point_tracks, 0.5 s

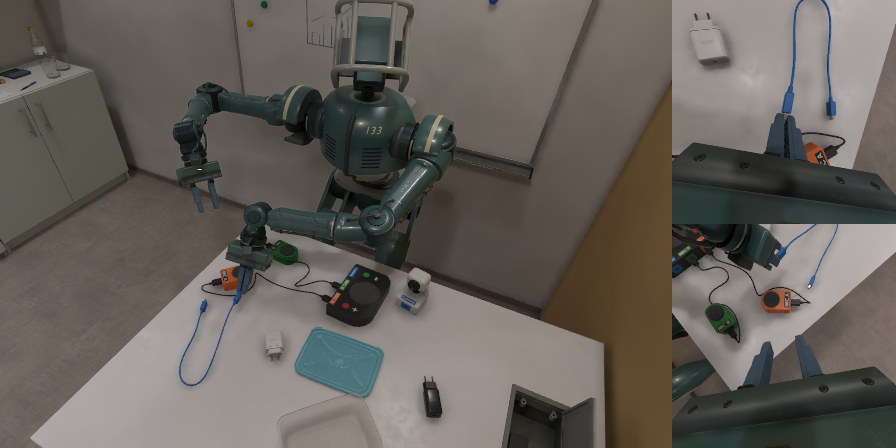R -363 -50 1163, 20 96 21, -82 28 -49, 32. L -250 172 1094, -25 94 23, -95 -28 13, 3. Base. Camera 907, 3 -77 -64
0: (195.6, 163.9, 1.138)
1: (216.1, 203.1, 1.176)
2: (198.2, 207.9, 1.150)
10: (250.7, 245.7, 1.067)
11: (237.7, 286.0, 1.096)
12: (245.5, 288.6, 1.093)
base: (0.000, 0.000, 0.000)

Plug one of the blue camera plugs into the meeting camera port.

0: (226.0, 186.0, 1.128)
1: (243.1, 225.7, 1.167)
2: (230.6, 230.2, 1.122)
10: (289.2, 253.3, 1.037)
11: (261.9, 272.4, 1.106)
12: (265.4, 278.8, 1.101)
